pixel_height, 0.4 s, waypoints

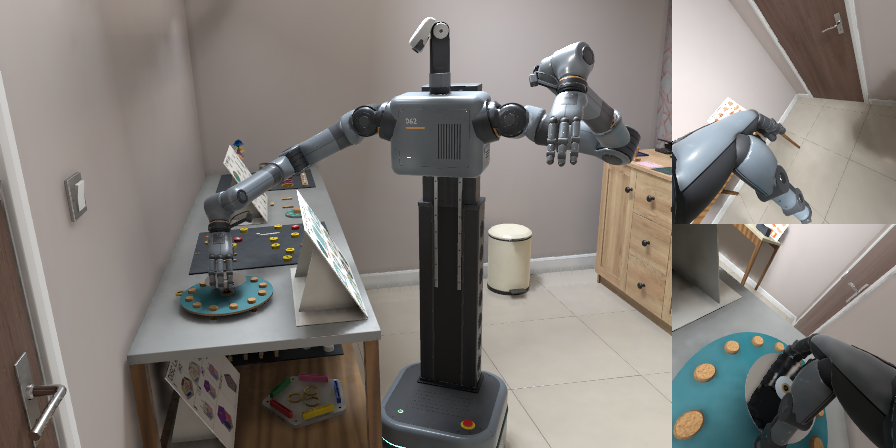R -350 666 1630, -1 100 -2, 9 -2 -100, 96, tips 17 -19 118, 29 110 122, 6 113 122, -18 106 121. L 482 284 1338, 0 100 0, 40 0 92, 96, tips 17 13 122, 29 -106 123, 6 -107 125, -18 -107 121. Base. Camera 736, -2 30 95, 100 5 0

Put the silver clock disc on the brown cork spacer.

R227281059500500500500t500502500i500496502m500499500r500499500 L557152451 B500500500
